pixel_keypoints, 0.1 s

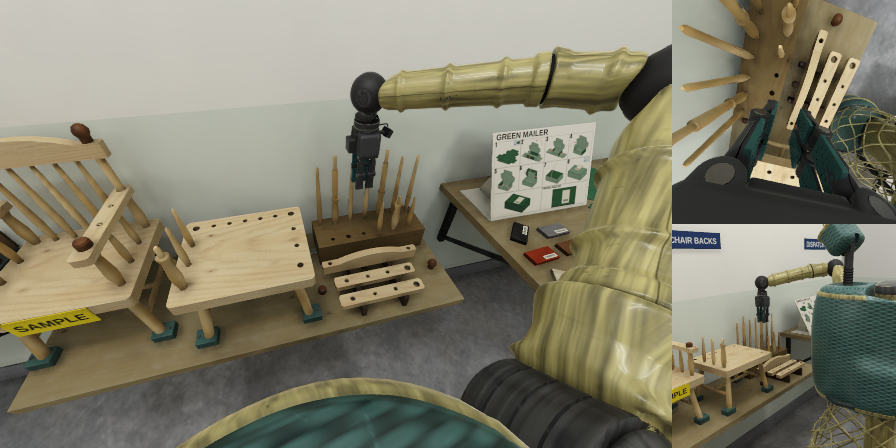R 76 -131 746, 0 73 68, 24 66 -71, 27. Base. Head -24 43. Camera 779, 0 -73 -68

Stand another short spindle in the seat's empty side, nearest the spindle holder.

R542377549535426543540438545 B500500500 E500500
